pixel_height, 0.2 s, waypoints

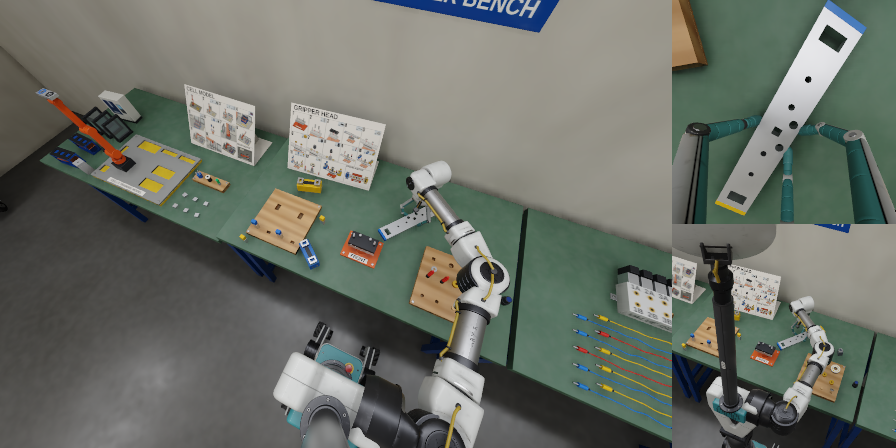R 336 959 544, 0 100 0, -46 0 89, 52, tips 0 -43 199, 17 19 197, -20 19 197. Base. Camera 972, 0 88 47, 100 0 0

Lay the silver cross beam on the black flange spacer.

R412215018500501500485t500534492i491470492m508474494 B500500500
